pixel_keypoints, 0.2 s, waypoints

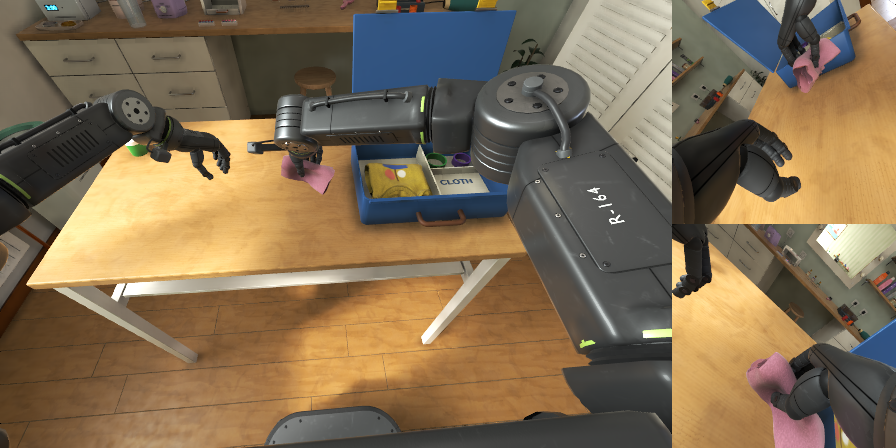R -76 -120 629, 0 62 79, -4 -79 62, 6, tips 13 32 103, 18 51 105, 4 51 105, -11 48 103, -23 48 92. L -273 -120 641, 1 62 79, -73 54 -42, 22, tips 12 -22 105, 18 -56 106, 3 -56 105, -11 -57 102, -23 -59 92. Base. Camera 541, 0 -62 -79

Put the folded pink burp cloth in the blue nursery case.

R461336479466416485467407479t501508497i499493498m500498499r500498499l500499500 Lt500500500i500501500m500500500r500500500l500501500 B500500500
